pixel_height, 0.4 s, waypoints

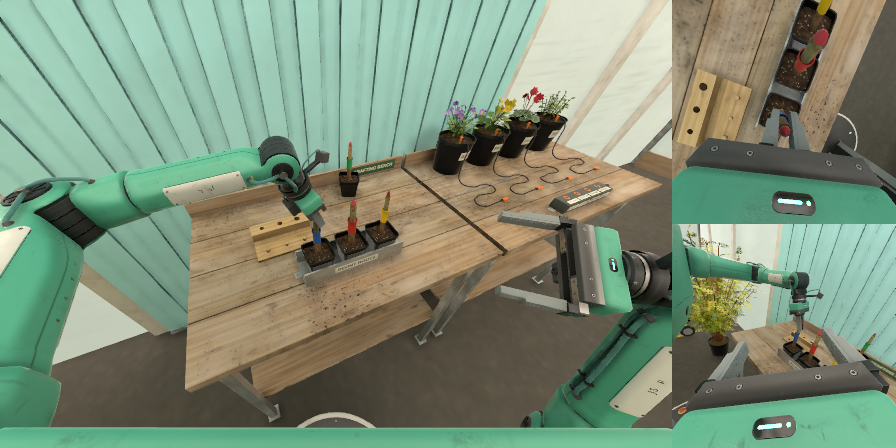R 258 271 221, -94 7 35, 30 -37 88, 110. L -48 414 448, 29 94 20, 56 -1 -83, 14. Camera 623, 0 69 72, 100 0 0

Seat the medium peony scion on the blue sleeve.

R507252352 L317223197500500500496
